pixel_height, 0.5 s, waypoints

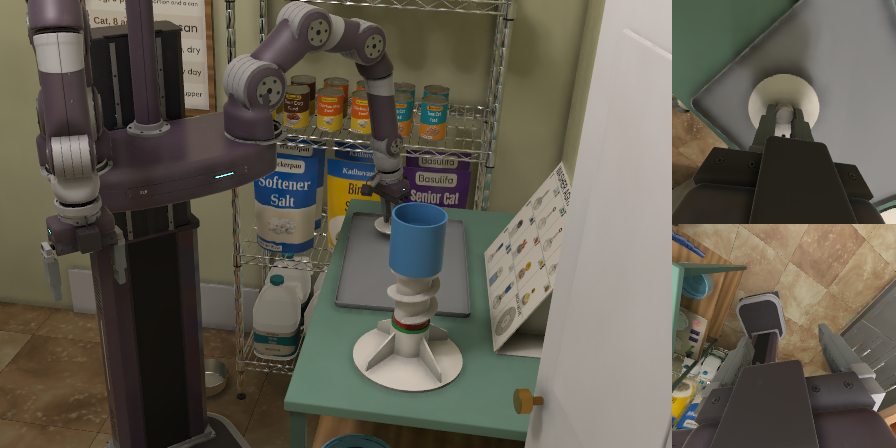R -386 694 1122, 0 100 0, -84 0 -55, 94. L 175 919 1832, 14 98 10, 60 0 -80, 24. Base. Camera 968, 1 46 89, 100 -3 0

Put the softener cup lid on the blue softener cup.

R087282273500500500500 L400195185499542500476 B500500500
